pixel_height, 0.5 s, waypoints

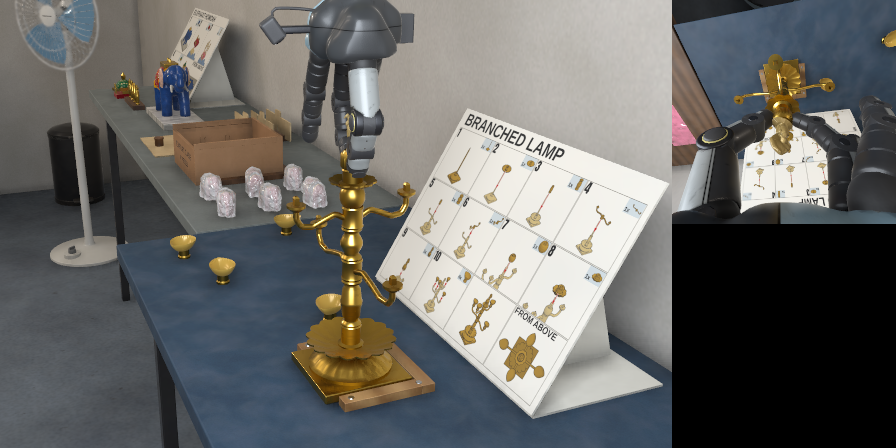R 21 235 887, 0 100 0, -21 0 98, 21, tips 0 -25 175, 30 104 172, 0 19 176, -30 104 172. Base. Camera 522, 0 34 94, 100 -1 0

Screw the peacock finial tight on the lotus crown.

R352150288500612500486t500518493i500494503m500476490r500491504 B500500500
